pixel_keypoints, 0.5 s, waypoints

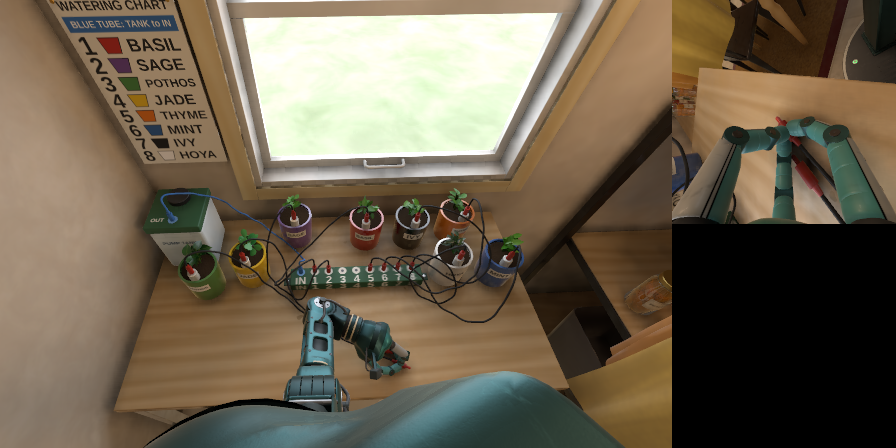R 158 340 802, 66 64 41, -67 24 71, 0, tips 0 -1 145, 11 6 150, -10 6 150. Base. Head -40 52. Camera 857, 0 -62 -78

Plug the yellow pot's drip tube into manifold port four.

R533670502570707492555705513t500495500i465481468m535480467 B500500500 E500500
